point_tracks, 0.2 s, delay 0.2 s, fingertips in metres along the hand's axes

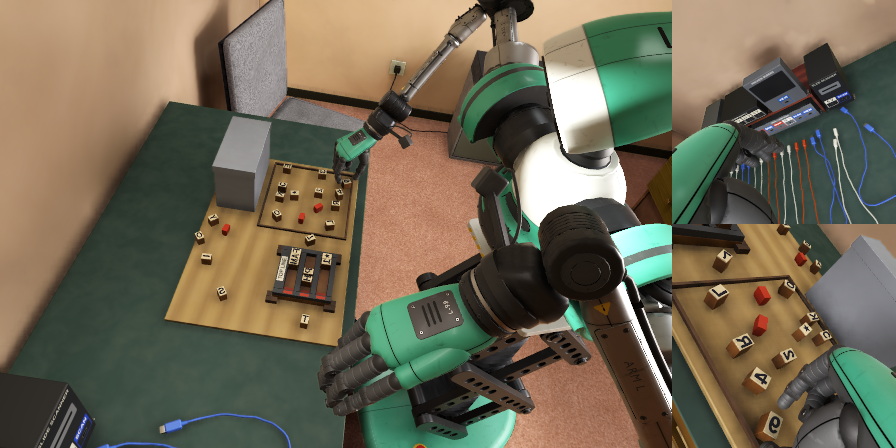R 31 -121 1273, -12 66 74, -91 22 -34, 19, tips 15 23 124, 15 70 126, 7 44 74, -10 40 66, -21 39 59. L 51 143 492, -12 66 74, 98 -6 21, 96, tips 15 12 123, 21 -106 124, 4 -106 125, -13 -107 122, -28 -104 102. Base. Camera 902, 12 -66 -74
0: (353.5, 140.6, 1.184)
1: (353.4, 175.3, 1.279)
2: (340.0, 178.1, 1.266)
3 thumb: (0.015, 0.023, 0.124)
4 index: (0.015, 0.070, 0.126)
5 middle: (0.007, 0.044, 0.074)
6 ring: (-0.010, 0.040, 0.066)
7 little: (-0.021, 0.039, 0.059)
10: (413.5, 300.1, 0.403)
11: (438.3, 357.5, 0.504)
12: (329.0, 371.6, 0.479)
13 thumb: (0.015, 0.012, 0.123)
14 index: (0.021, -0.106, 0.124)
15 middle: (0.004, -0.106, 0.125)
16 ring: (-0.013, -0.107, 0.122)
17 little: (-0.028, -0.104, 0.102)
base: (0.000, 0.000, 0.000)

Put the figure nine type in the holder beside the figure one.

0: (352.9, 143.5, 1.191)
1: (351.0, 178.2, 1.285)
2: (341.4, 180.2, 1.275)
3 thumb: (0.015, 0.030, 0.124)
4 index: (0.015, 0.060, 0.126)
7 little: (-0.021, 0.039, 0.060)
10: (413.0, 299.9, 0.403)
11: (438.0, 357.4, 0.504)
12: (328.7, 371.5, 0.480)
